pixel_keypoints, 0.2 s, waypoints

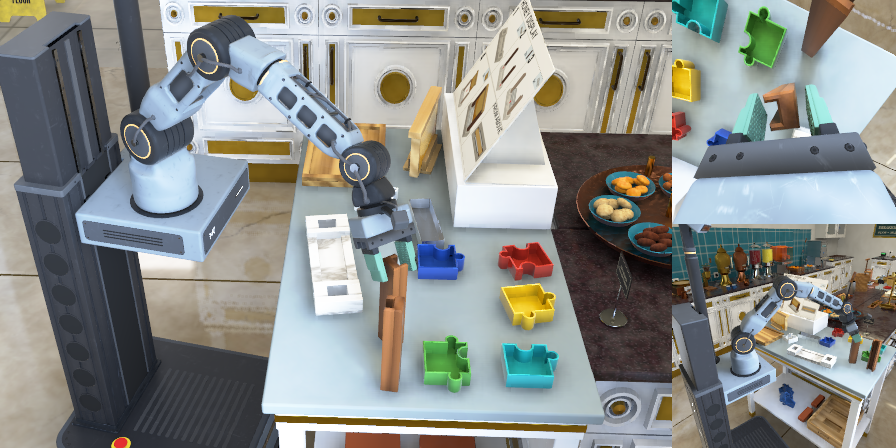R 99 77 1422, 26 95 14, -86 30 -42, 49. Base. Camera 1909, 0 -82 -58

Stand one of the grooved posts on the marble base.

R540479501574568501541588501 B500500500
